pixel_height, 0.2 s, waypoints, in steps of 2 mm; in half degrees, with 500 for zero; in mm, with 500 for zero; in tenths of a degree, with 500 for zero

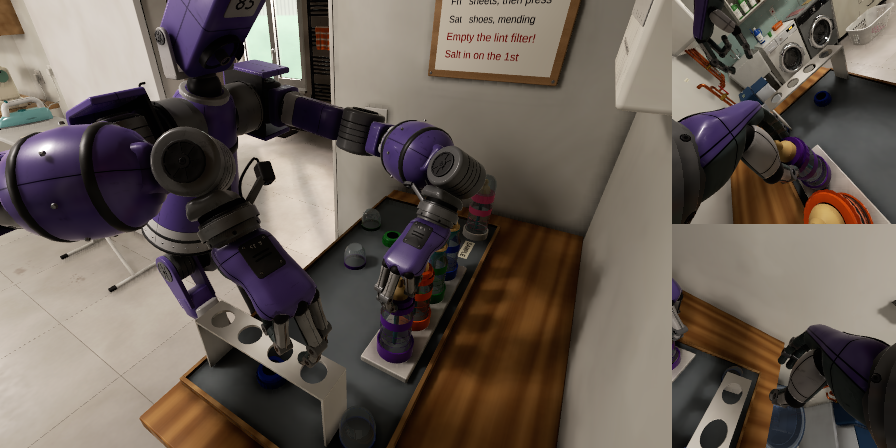R -60 335 288, 1 100 0, 74 0 -68, 42, tips 15 18 124, 24 75 125, 7 75 125, -10 40 66. L 100 430 459, -1 100 0, 70 1 71, 44, tips 16 -17 124, 23 -77 125, 6 -77 125, -10 -43 56. Base. Camera 1477, -1 53 85, 100 2 0

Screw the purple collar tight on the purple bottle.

R292335571t500500500i500500500m500500500r500500500 L399292523501494499501t501501500i500499500m500498500r500500500 B500500500
